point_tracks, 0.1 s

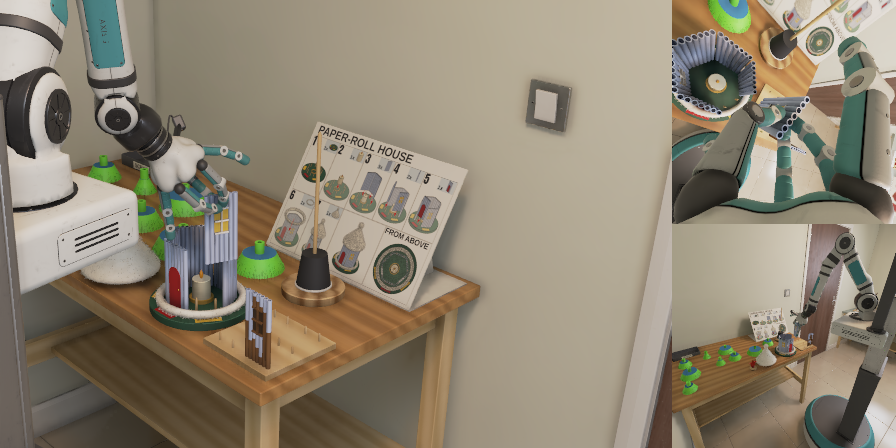R -212 -40 1611, 55 58 60, 49 35 -79, 6, tips 0 -11 146, 89 -29 145, 7 9 147, -7 9 147, -98 -32 141. Base. Camera 840, 5 -92 -38
0: (170.1, 158.0, 1.539)
1: (211.9, 198.0, 1.622)
2: (217.8, 203.0, 1.601)
3: (0.000, -0.011, 0.146)
4: (0.089, -0.029, 0.145)
5: (0.007, 0.009, 0.147)
6: (-0.007, 0.009, 0.147)
7: (-0.098, -0.032, 0.141)
base: (0.000, 0.000, 0.000)

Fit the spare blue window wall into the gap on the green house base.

0: (156.9, 173.2, 1.563)
1: (202.9, 215.4, 1.631)
2: (205.1, 219.5, 1.614)
3: (0.000, -0.001, 0.141)
5: (0.002, 0.002, 0.141)
6: (-0.002, 0.001, 0.142)
7: (-0.100, -0.033, 0.140)
